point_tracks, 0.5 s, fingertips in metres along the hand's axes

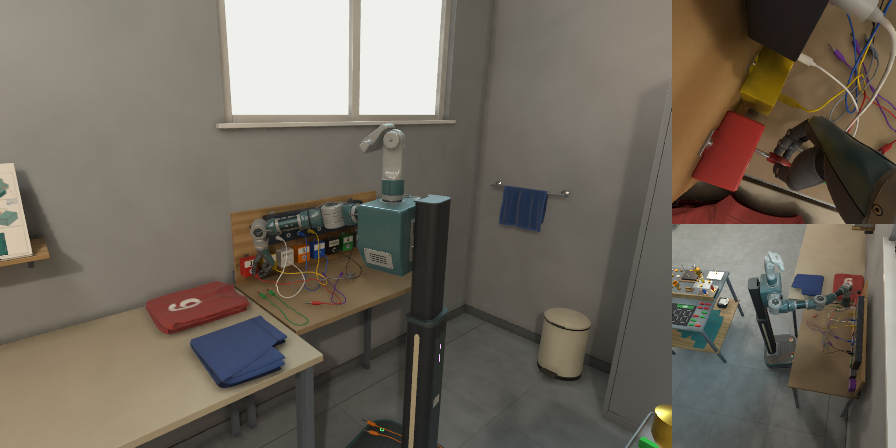R -350 221 1776, -50 86 10, 74 36 57, 9, tips 15 34 124, 25 58 126, 6 60 125, -10 43 56, -22 42 51. Base. Camera 1556, 0 -96 -26
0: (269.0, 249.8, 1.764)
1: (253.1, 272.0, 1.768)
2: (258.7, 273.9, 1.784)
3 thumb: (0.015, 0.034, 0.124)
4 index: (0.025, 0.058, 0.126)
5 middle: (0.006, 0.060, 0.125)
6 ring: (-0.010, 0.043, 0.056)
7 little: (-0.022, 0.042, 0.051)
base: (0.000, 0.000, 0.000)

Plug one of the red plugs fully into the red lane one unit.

0: (268.6, 248.4, 1.769)
1: (253.4, 270.4, 1.778)
2: (257.2, 271.8, 1.789)
3 thumb: (0.018, 0.054, 0.117)
4 index: (0.022, 0.047, 0.122)
5 middle: (0.006, 0.051, 0.121)
6 ring: (-0.010, 0.042, 0.056)
7 little: (-0.021, 0.042, 0.051)
